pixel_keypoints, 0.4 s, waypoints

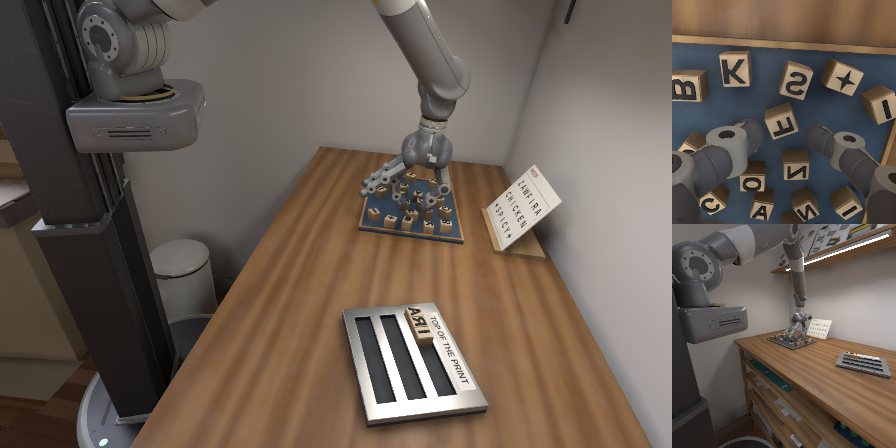R 193 -58 903, -10 84 53, -98 -17 9, 31, tips 0 -28 176, 30 125 157, 0 26 178, -30 125 157. Base. Camera 484, 5 -85 -53

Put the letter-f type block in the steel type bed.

R587408513584477512566473511t500500500i500500500m500500500r500500501 B500500500
